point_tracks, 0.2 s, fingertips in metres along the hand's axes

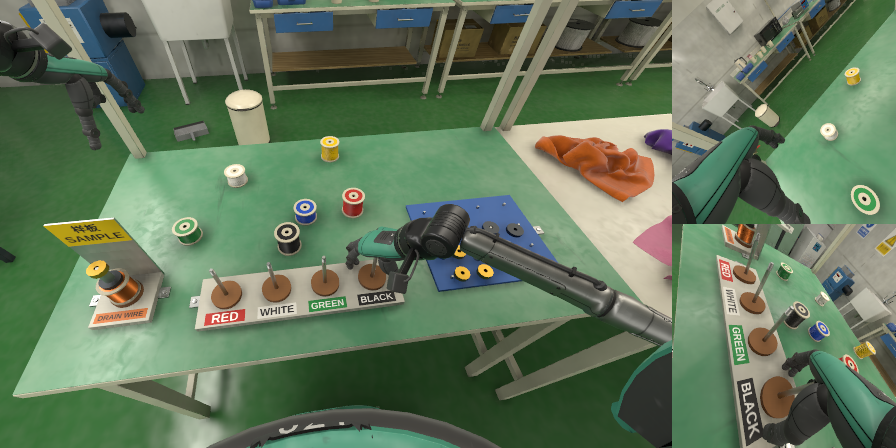R 77 104 608, 5 67 74, -79 -43 44, 80, tips 15 3 124, 24 99 125, 6 95 125, -10 41 63, -22 40 56. L -402 -184 534, 0 63 78, -16 77 -62, 96, tips 15 12 123, 24 -105 124, 6 -106 125, -10 -40 66, -21 -39 60. Base. Head -8 49. Camera 569, 1 -63 -78
0: (375.0, 236.8, 0.518)
1: (393.2, 285.6, 0.586)
2: (352.4, 261.6, 0.629)
3 thumb: (0.015, 0.003, 0.124)
4 index: (0.024, 0.099, 0.125)
5 middle: (0.006, 0.095, 0.125)
6 ring: (-0.010, 0.041, 0.063)
7 little: (-0.022, 0.040, 0.056)
10: (68.2, 51.2, 0.440)
11: (93.8, 141.4, 0.498)
12: (133.7, 105.8, 0.570)
13 thumb: (0.015, 0.012, 0.123)
14 index: (0.024, -0.105, 0.124)
15 middle: (0.006, -0.106, 0.125)
16 ring: (-0.010, -0.040, 0.066)
17 little: (-0.021, -0.039, 0.060)
base: (0.000, 0.000, 0.000)
head: (-0.135, 0.848)

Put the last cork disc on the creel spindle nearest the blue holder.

0: (380.4, 224.8, 0.488)
1: (394.9, 276.6, 0.561)
2: (353.1, 251.1, 0.599)
3 thumb: (0.014, 0.002, 0.124)
4 index: (0.024, 0.092, 0.125)
5 middle: (0.007, 0.097, 0.125)
6 ring: (-0.010, 0.041, 0.065)
7 little: (-0.022, 0.040, 0.058)
10: (68.5, 51.2, 0.441)
11: (94.0, 141.3, 0.499)
12: (133.9, 105.8, 0.570)
14 index: (0.023, -0.106, 0.124)
17 little: (-0.021, -0.039, 0.059)
head: (-0.137, 0.846)
